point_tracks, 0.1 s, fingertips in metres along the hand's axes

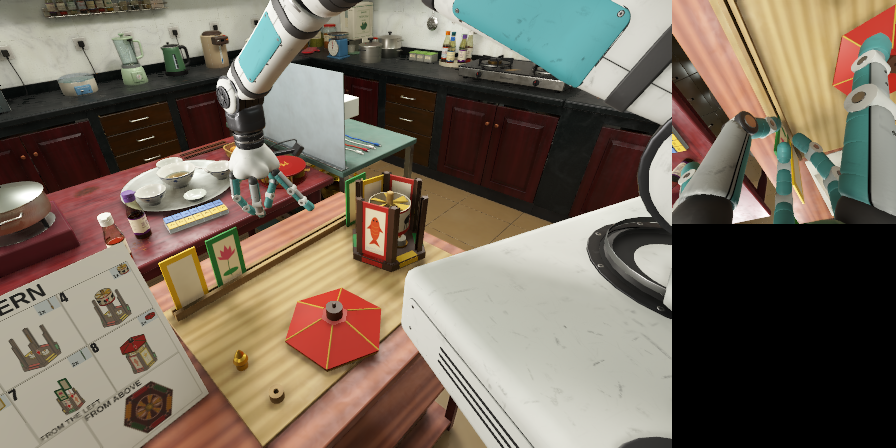R -168 -40 832, 4 82 57, -52 50 -69, 22, tips 0 -19 147, 109 -35 133, 11 15 147, -11 16 147, -112 -36 130. Base. Camera 642, -3 -83 -56
0: (251.8, 156.4, 0.764)
1: (267.0, 201.1, 0.847)
2: (254.7, 209.9, 0.818)
3 thumb: (0.000, -0.019, 0.147)
4 index: (0.109, -0.035, 0.133)
5 middle: (0.011, 0.015, 0.147)
6 ring: (-0.011, 0.016, 0.147)
7 little: (-0.112, -0.036, 0.130)
base: (0.000, 0.000, 0.000)

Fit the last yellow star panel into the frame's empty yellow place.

0: (231.5, 162.4, 0.746)
1: (246.8, 207.1, 0.830)
2: (238.1, 217.3, 0.797)
3 thumb: (0.000, -0.020, 0.147)
4 index: (0.113, -0.036, 0.129)
5 middle: (0.012, 0.016, 0.147)
6 ring: (-0.012, 0.016, 0.147)
